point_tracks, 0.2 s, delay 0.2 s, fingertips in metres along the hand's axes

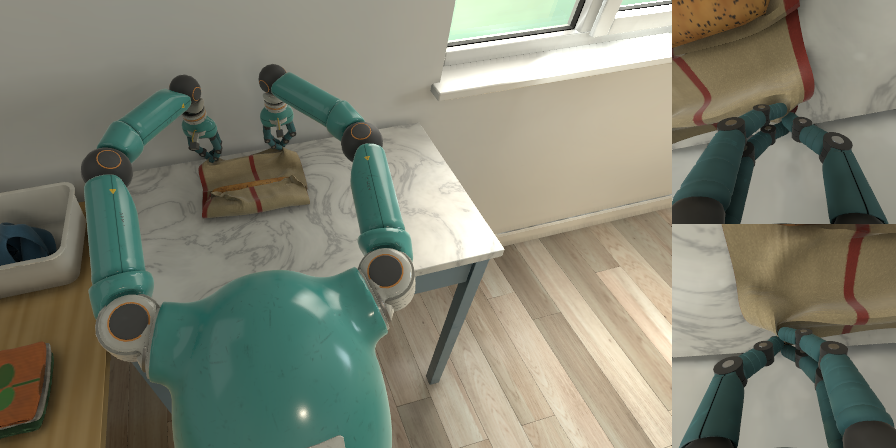R -165 -237 1318, -4 52 85, -97 18 -16, 0, tips 0 -9 146, 12 2 146, -12 3 148. L -358 -195 1284, 2 54 84, -100 -2 4, 0, tips 0 6 145, 12 -5 146, -12 1 146. Base. Camera 1748, 0 -67 -75
0: (275.6, 112.0, 1.216)
1: (281.9, 141.4, 1.320)
2: (275.1, 142.5, 1.317)
3 thumb: (0.000, -0.009, 0.146)
4 index: (0.012, 0.002, 0.146)
5 middle: (-0.012, 0.003, 0.148)
10: (197.4, 123.7, 1.183)
11: (205.5, 154.3, 1.284)
12: (212.5, 154.4, 1.284)
13 thumb: (0.000, 0.006, 0.145)
14 index: (0.012, -0.005, 0.146)
15 middle: (-0.012, 0.001, 0.146)
base: (0.000, 0.000, 0.000)

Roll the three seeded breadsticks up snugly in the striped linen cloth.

0: (278.3, 113.4, 1.143)
1: (284.1, 142.9, 1.250)
2: (277.0, 144.0, 1.247)
3 thumb: (0.000, 0.000, 0.142)
4 index: (0.012, -0.001, 0.145)
5 middle: (-0.012, -0.006, 0.144)
10: (194.4, 124.0, 1.113)
11: (203.8, 155.2, 1.216)
12: (211.1, 155.6, 1.215)
13 thumb: (0.000, -0.001, 0.142)
14 index: (0.012, 0.000, 0.144)
15 middle: (-0.012, 0.006, 0.144)
